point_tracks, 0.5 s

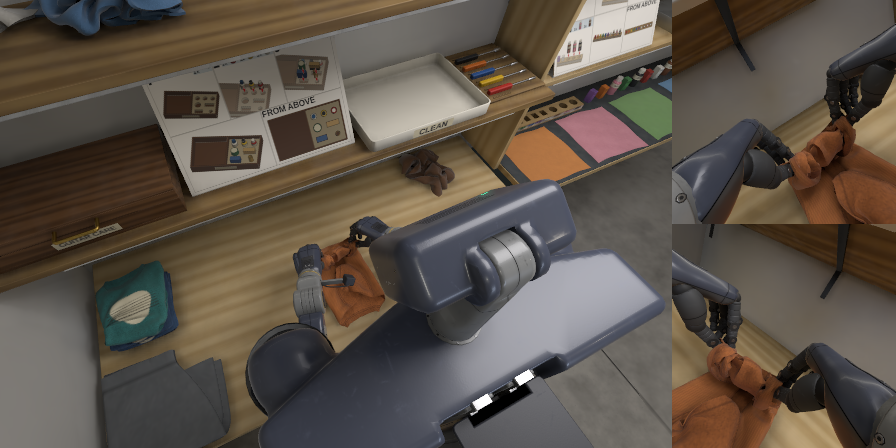R 58 54 1102, -39 40 83, -63 -77 7, 1, tips 16 39 125, 22 55 127, 5 55 126, -13 47 122, -28 49 109. L -52 105 1070, 12 16 98, 25 95 -18, 2, tips 15 -38 125, 23 -54 127, 3 -55 126, -12 -47 122, -27 -49 109. Base. Camera 1063, -1 -55 -84
0: (372.6, 225.1, 1.003)
1: (356.1, 243.2, 1.101)
2: (351.7, 237.8, 1.103)
3: (0.016, 0.039, 0.125)
4: (0.022, 0.055, 0.127)
5: (0.005, 0.055, 0.126)
6: (-0.013, 0.047, 0.122)
7: (-0.028, 0.049, 0.109)
10: (310.2, 255.6, 0.952)
11: (318.5, 261.8, 1.068)
12: (316.8, 254.8, 1.072)
13: (0.015, -0.038, 0.125)
14: (0.023, -0.054, 0.127)
15: (0.003, -0.055, 0.126)
16: (-0.012, -0.047, 0.122)
17: (-0.027, -0.049, 0.109)
base: (0.000, 0.000, 0.000)

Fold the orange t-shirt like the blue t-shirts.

0: (381.4, 241.0, 0.983)
1: (364.0, 257.8, 1.082)
2: (359.7, 252.6, 1.084)
3: (0.020, 0.078, 0.103)
4: (0.019, 0.030, 0.115)
5: (0.005, 0.042, 0.119)
7: (-0.027, 0.049, 0.109)
10: (319.0, 271.7, 0.934)
11: (326.7, 276.5, 1.049)
12: (325.1, 269.8, 1.053)
13: (0.017, -0.058, 0.118)
14: (0.020, -0.040, 0.121)
15: (0.004, -0.047, 0.122)
